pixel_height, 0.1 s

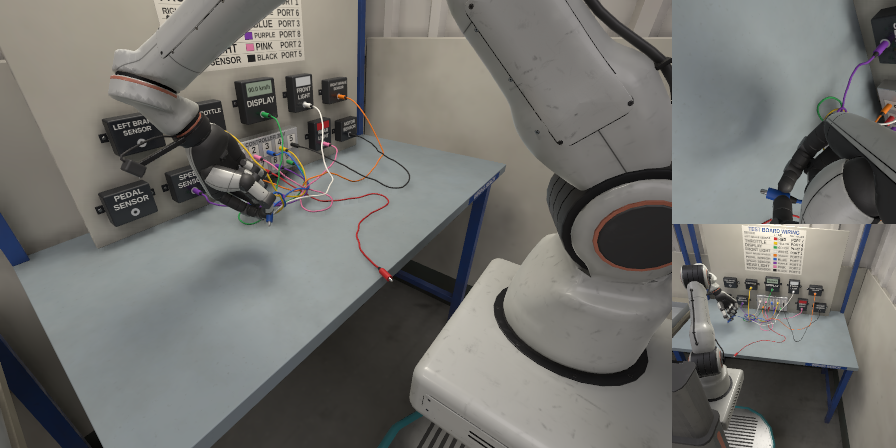R -131 312 563, 81 59 -9, -39 63 67, 0, tips 24 51 155, 27 77 157, 10 65 89, -14 62 79, -32 60 72. Base. Camera 422, -1 52 86, 100 2 0

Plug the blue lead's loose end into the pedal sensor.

R267213109520520514501t503520489i503481488m500499500r499500500l501500500 B500500500
